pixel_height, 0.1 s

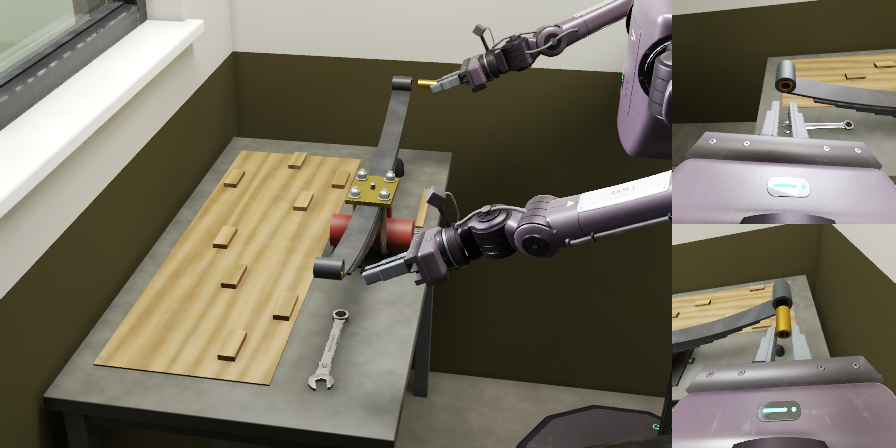R 237 767 2101, -88 44 16, 20 4 98, 21. L 53 765 1239, -89 43 12, 21 16 97, 13. Base. Camera 988, 0 48 88, 100 1 0

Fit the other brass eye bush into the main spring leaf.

R434085221500500500479 L372273223 B500500500
